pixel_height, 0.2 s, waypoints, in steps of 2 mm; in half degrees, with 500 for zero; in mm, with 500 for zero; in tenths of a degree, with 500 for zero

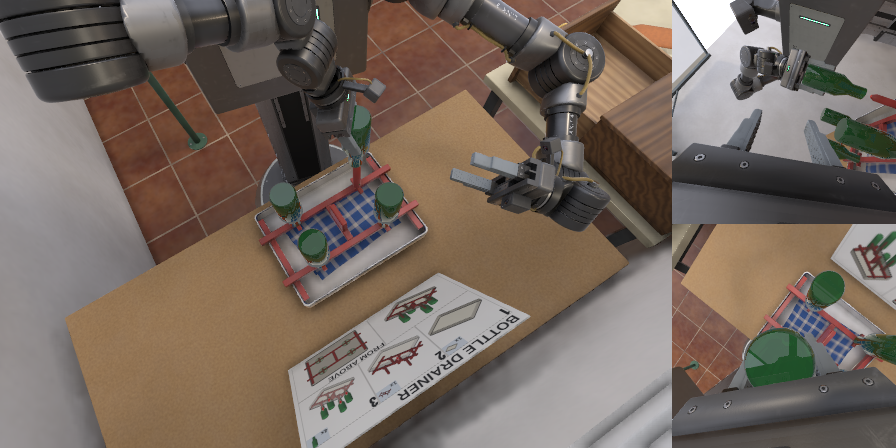R 7 602 402, 34 94 -4, -13 0 -99, 56. L 193 552 296, -94 -24 24, -22 97 13, 60. Base. Camera 1678, -5 94 34, 100 5 0

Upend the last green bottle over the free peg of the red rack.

R355133539500500500490 L467167563 B500500500
